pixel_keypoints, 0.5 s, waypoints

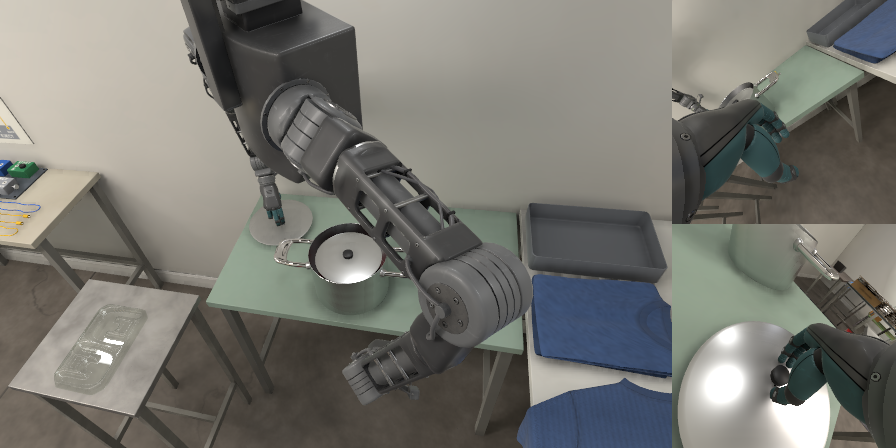R -212 -26 1662, 10 69 71, 19 69 -70, 41, tips 15 19 124, 24 75 125, 7 75 125, -10 40 66. L 119 340 992, 11 71 70, -23 70 -67, 47, tips 15 -16 124, 24 -78 125, 7 -78 125, -10 -41 66. Base. Camera 1171, -11 -70 -71

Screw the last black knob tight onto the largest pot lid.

R437454499436484497450494501t501500500r500500499 L550683500549743502554705498t500500500i500499500m500500500r500500499 B500500500
